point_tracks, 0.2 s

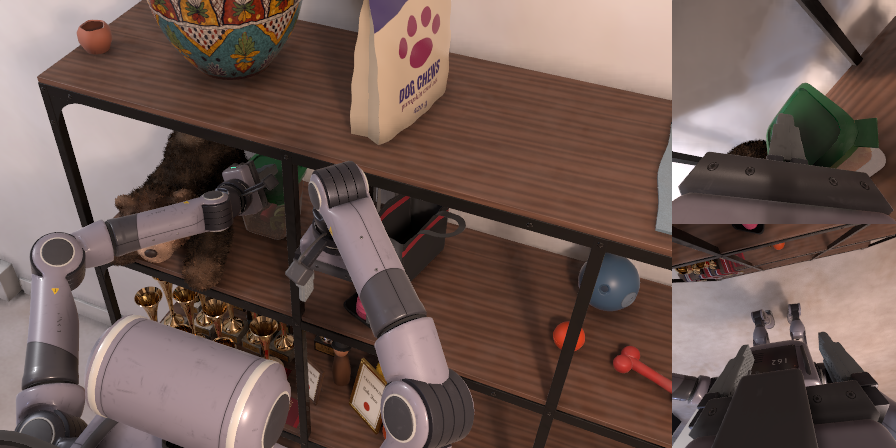R 5 110 1126, 1 74 68, 91 28 -31, 94. L -138 -110 1613, 41 -42 81, 29 90 32, 0. Camera 1151, -1 -74 -67
0: (337.9, 239.0, 1.044)
1: (302.6, 287.3, 1.143)
2: (375.0, 311.8, 1.108)
10: (238.3, 192.0, 1.516)
11: (269.4, 174.0, 1.617)
12: (266.3, 165.0, 1.610)

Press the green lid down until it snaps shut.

0: (338.3, 237.6, 1.048)
1: (303.0, 286.2, 1.147)
2: (375.2, 310.5, 1.111)
10: (239.9, 198.0, 1.530)
11: (270.4, 182.8, 1.634)
12: (267.5, 173.8, 1.628)
